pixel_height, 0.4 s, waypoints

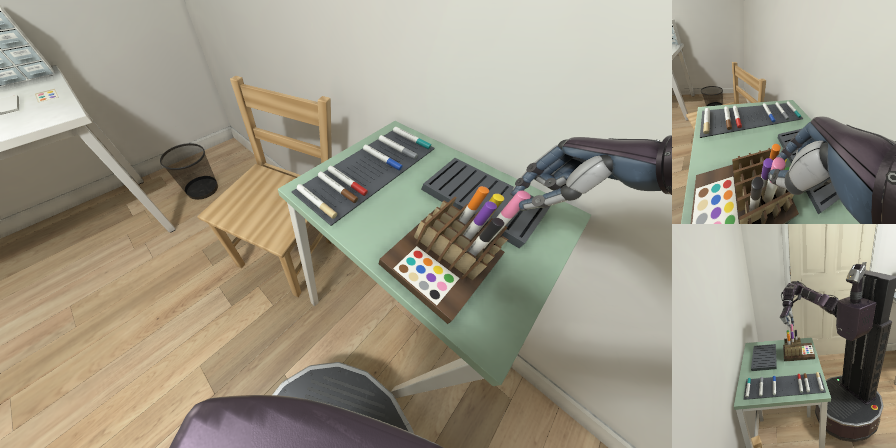R 249 230 226, -47 88 2, 4 0 100, 4, tips 13 27 104, 13 50 105, 5 37 55, -8 33 50, -18 33 45. Base. Camera 410, 0 79 61, 100 0 0

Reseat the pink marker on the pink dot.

R517201166499500500496t502514495i502486495m500500498r500501499l500501499 B500500500
